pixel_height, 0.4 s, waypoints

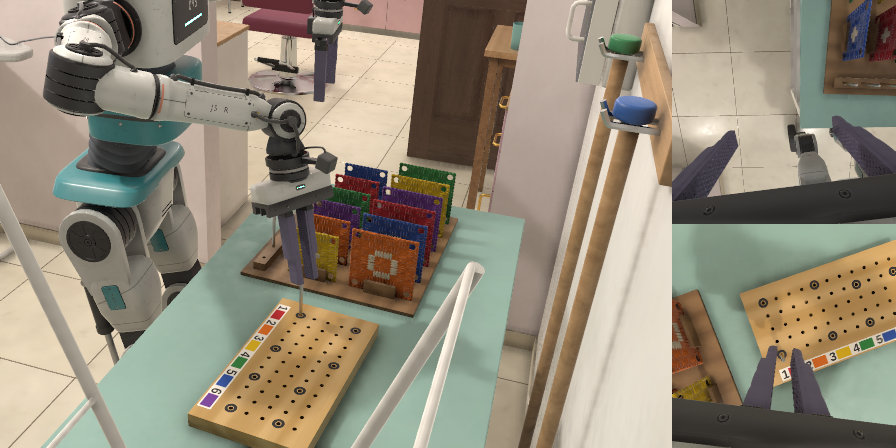R -16 664 1041, 17 97 -20, -76 0 -65, 19. L 5 554 1679, 0 100 0, -17 0 -99, 128. Base. Camera 775, 3 48 88, 100 -6 0

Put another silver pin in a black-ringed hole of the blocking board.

R284214140501491500500 B500500500
